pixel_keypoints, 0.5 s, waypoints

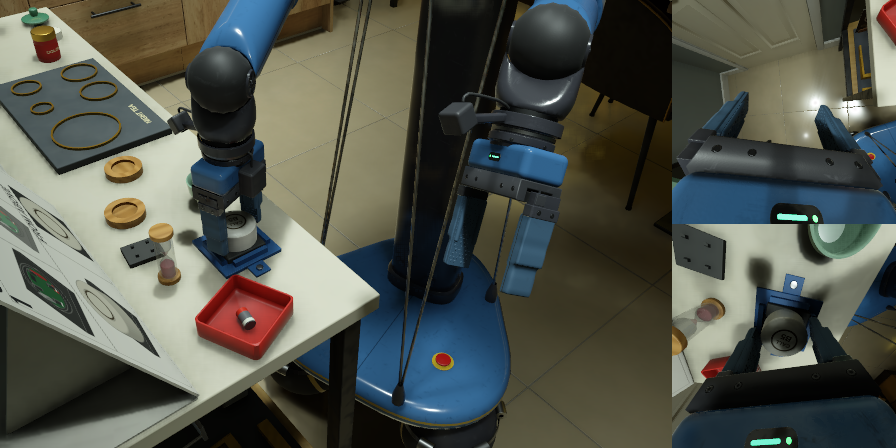R -138 5 904, -3 76 65, 47 -56 68, 68. L 149 43 660, -24 96 12, -35 -20 91, 94. Camera 632, 3 -76 -65

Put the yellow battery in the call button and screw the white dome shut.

R392395500383524509413484492 L681388500
